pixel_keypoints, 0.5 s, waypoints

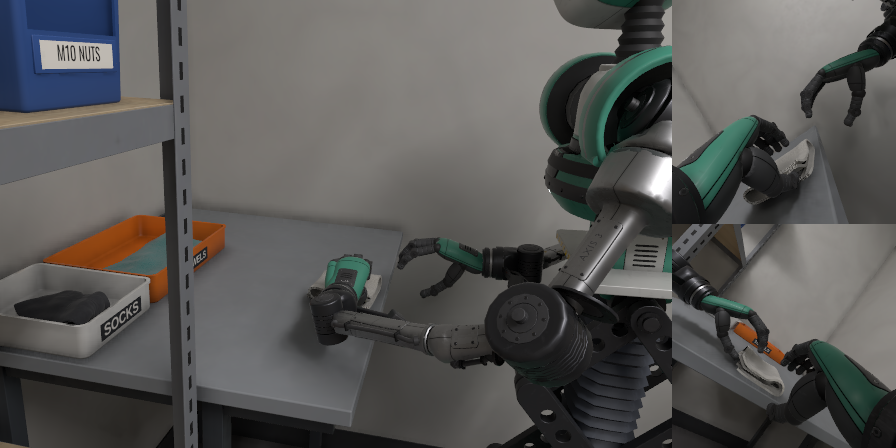R 158 108 1094, -75 55 36, -62 -78 -9, 60, tips 15 9 124, 21 84 125, 4 84 125, -13 85 121, -27 87 109. L 49 126 1051, 13 38 92, -18 92 -35, 41, tips 15 -19 125, 21 -75 125, 4 -75 126, -13 -75 122, -28 -77 109. Base. Camera 470, 5 -96 -29

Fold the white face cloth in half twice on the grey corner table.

R627531500588599500566558500t500500500i500500500m500500500r500500500l500500500 L517560514520612512526564514t500501499i500500500m501500499l500500500 B500500500
